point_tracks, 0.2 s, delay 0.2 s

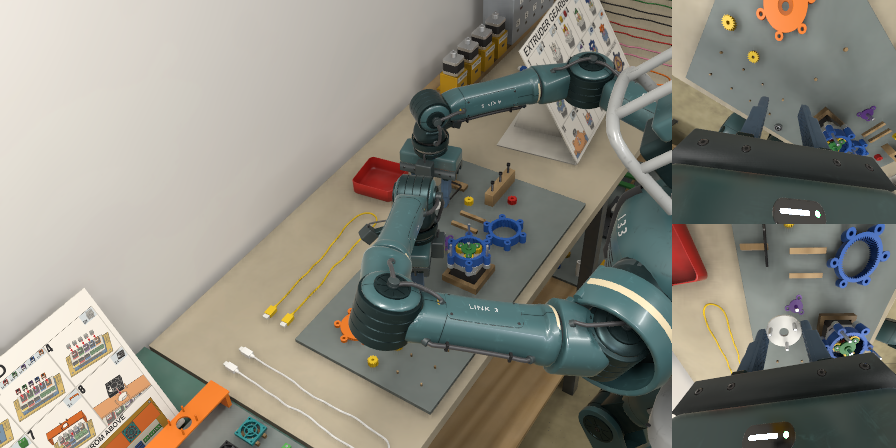R 190 -53 1610, 10 73 67, 91 21 -36, 46. L 151 103 1454, 11 73 68, 17 -69 71, 42. Base. Camera 1193, -10 -73 -68
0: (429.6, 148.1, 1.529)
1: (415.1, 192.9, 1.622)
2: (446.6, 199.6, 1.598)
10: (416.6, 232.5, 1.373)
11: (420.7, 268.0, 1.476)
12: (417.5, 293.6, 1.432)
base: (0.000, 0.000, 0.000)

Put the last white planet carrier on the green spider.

0: (462.0, 172.4, 1.447)
1: (447.0, 221.3, 1.533)
2: (477.4, 222.2, 1.522)
10: (391.6, 275.1, 1.368)
11: (400.8, 311.3, 1.464)
12: (390.4, 331.3, 1.433)
